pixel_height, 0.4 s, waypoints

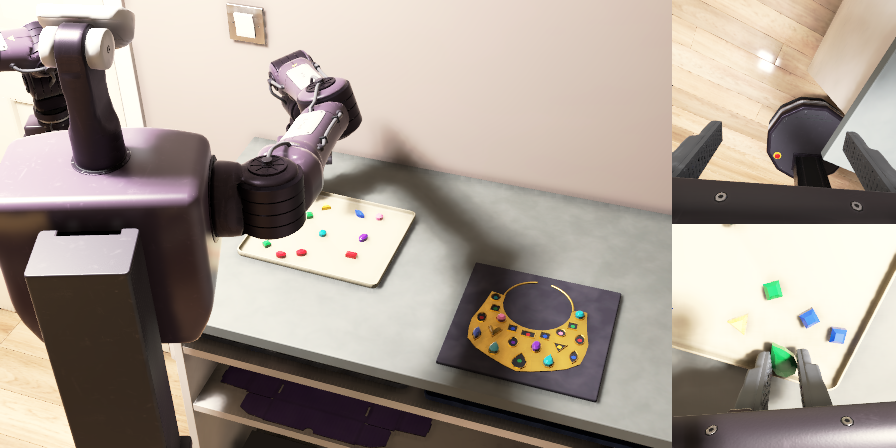R -103 1286 1722, 0 100 0, -100 0 -2, 22. L -544 1120 1567, 0 100 0, 100 0 0, 110. Base. Camera 1320, -2 63 78, 100 3 0

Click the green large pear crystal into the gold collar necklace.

R319188057500473500478 L068172200500500500500 B500500500
